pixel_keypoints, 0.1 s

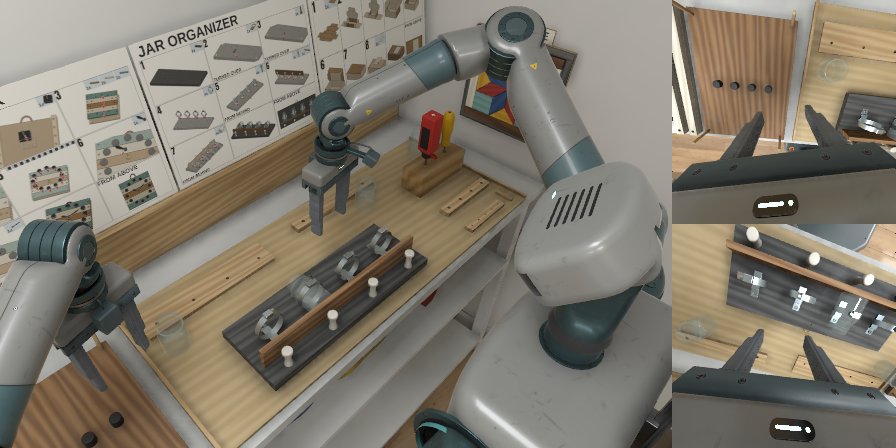R -15 -13 1084, -4 71 70, -59 55 -59, 74. L -345 219 796, 0 73 68, 51 -59 63, 77. Base. Camera 887, 0 -73 -68

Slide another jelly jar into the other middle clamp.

R519417534516454539494488539 L260634501307669501261737500 B500500500
